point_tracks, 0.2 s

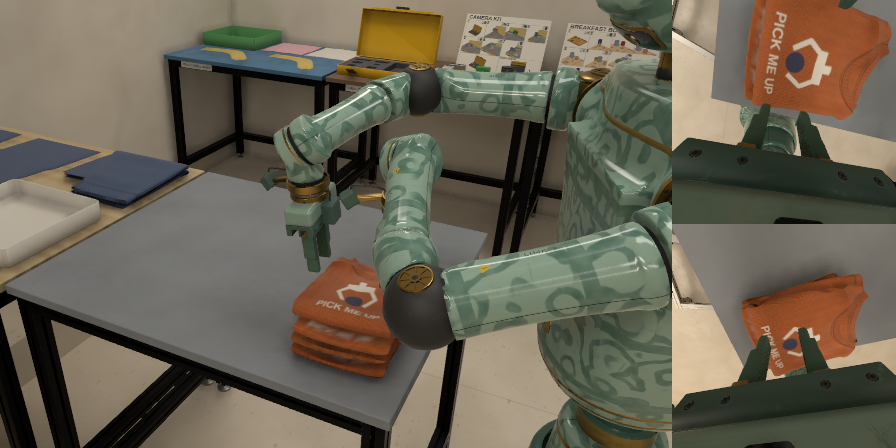R -29 57 1030, 11 87 49, 37 -49 79, 37. L 90 83 987, -10 83 54, 36 -48 80, 36. Base. Camera 686, 3 -89 -45
0: (309.2, 194.4, 0.971)
1: (311.6, 265.4, 1.008)
2: (324.5, 247.6, 1.053)
10: (400.7, 212.1, 0.922)
11: (394.1, 264.5, 1.009)
12: (384.4, 283.0, 0.964)
base: (0.000, 0.000, 0.000)

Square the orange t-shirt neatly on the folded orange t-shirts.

0: (304.5, 205.7, 0.952)
1: (308.4, 276.1, 0.994)
2: (321.6, 256.1, 1.038)
10: (396.0, 222.9, 0.906)
11: (390.5, 273.2, 0.996)
12: (380.4, 293.4, 0.953)
